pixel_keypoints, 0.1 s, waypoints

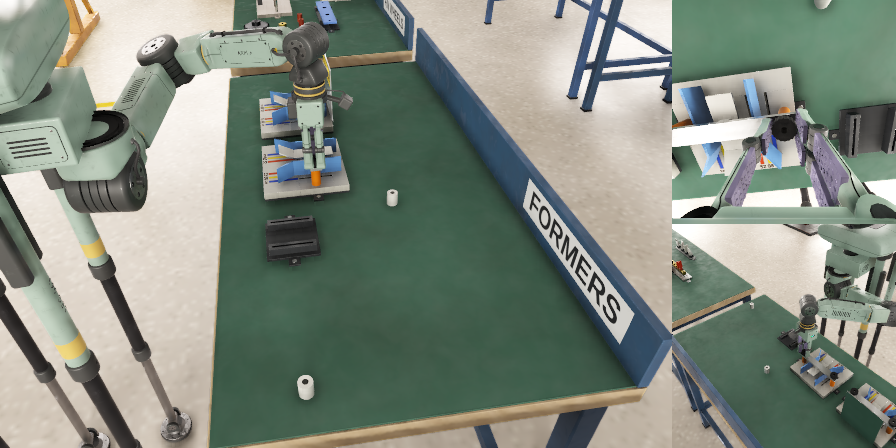R -46 -148 1136, 4 78 63, 0 63 -78, 29. Base. Camera 687, -4 -78 -63

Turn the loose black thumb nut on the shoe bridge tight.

R474323499481390496475405502 B500501500
